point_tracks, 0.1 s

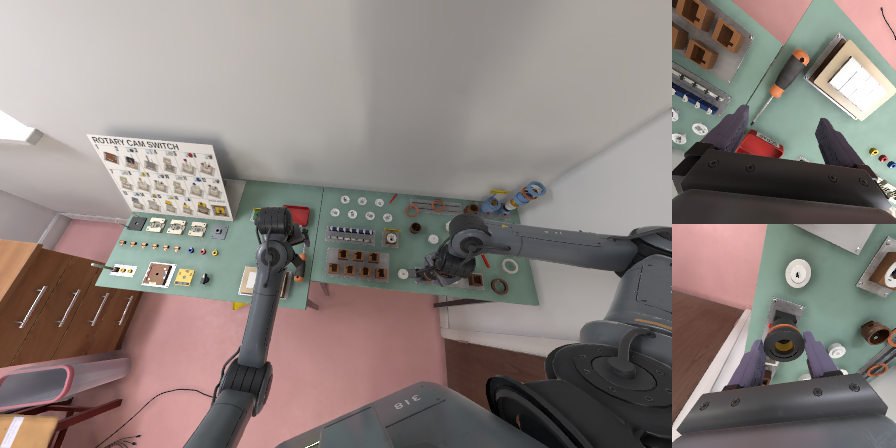R 318 155 729, 16 32 93, -39 -85 36, 54. L -144 75 722, 0 39 92, -94 31 -13, 94. Base. Camera 821, 0 -39 -92
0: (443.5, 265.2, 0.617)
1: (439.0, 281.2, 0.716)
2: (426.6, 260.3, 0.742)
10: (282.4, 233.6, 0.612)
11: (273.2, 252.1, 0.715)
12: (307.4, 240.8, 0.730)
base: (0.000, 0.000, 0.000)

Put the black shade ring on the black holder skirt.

0: (443.3, 265.2, 0.618)
1: (439.8, 282.9, 0.715)
2: (425.6, 258.9, 0.745)
